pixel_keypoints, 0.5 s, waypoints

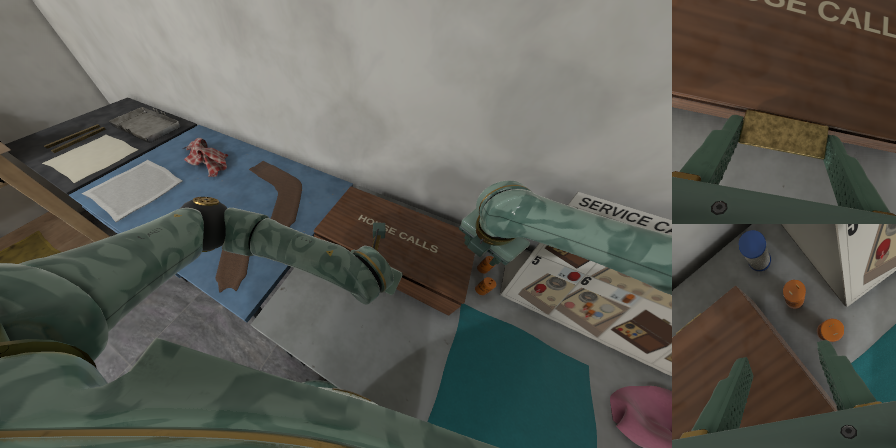R 347 63 546, 33 42 85, 55 64 -53, 58. L 103 112 570, 27 15 95, 86 40 -31, 70. Base. Head 14 52. Camera 610, 0 -62 -78

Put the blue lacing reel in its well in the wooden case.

R682468677656487641681516649 L533568500556577499525555498 B500500500 E500500
